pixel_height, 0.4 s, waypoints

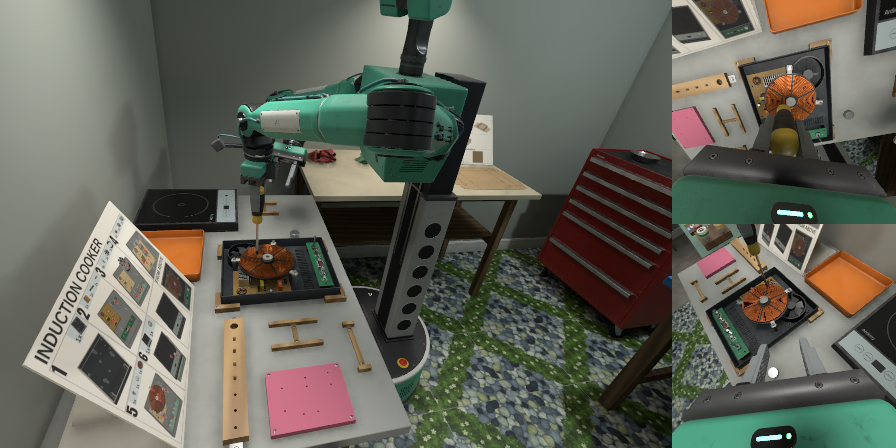R -121 463 1021, -18 71 -68, -97 0 26, 45. L -145 421 783, 0 100 0, 13 0 99, 29. Base. Camera 661, 6 50 86, 99 -12 0

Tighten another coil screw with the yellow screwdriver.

R279181198 L270205240500430501472 B500500500
